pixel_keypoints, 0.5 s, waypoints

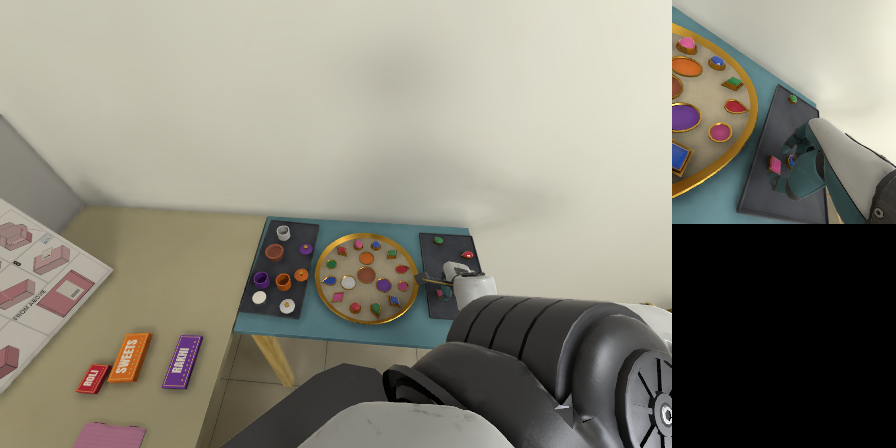R 292 180 798, 1 64 76, 27 -74 62, 20, tips 15 22 124, 15 71 125, 6 43 74, -10 40 66, -22 39 60. Base. Head -36 50. Camera 1547, 0 -64 -77

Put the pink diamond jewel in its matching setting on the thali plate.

R617567518604608519604593513t500501500i500499500m500500501r500501500l501500500 B500500500
